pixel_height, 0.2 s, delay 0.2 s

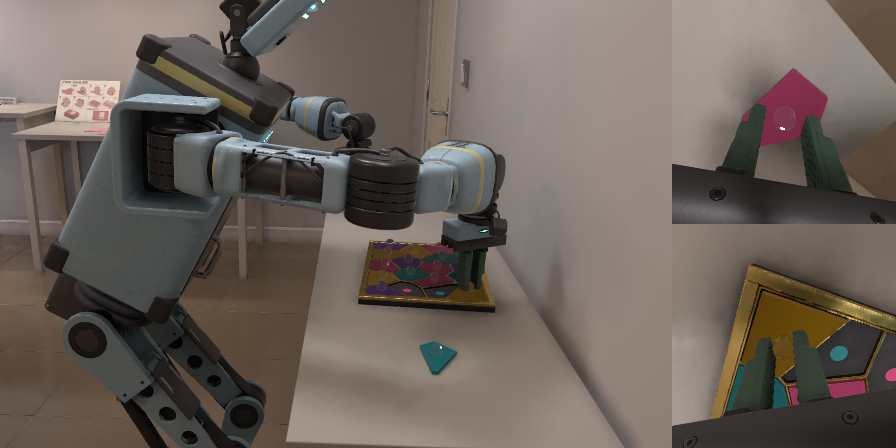R 254 436 1082, -1 100 0, -90 -1 -44, 16. L 63 445 1669, 0 100 0, -47 0 88, 31. Base. Camera 472, 1 29 96, 100 -2 0

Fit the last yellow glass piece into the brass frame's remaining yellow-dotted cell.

R469283033500500500484 L355204022500500500500 B500500500
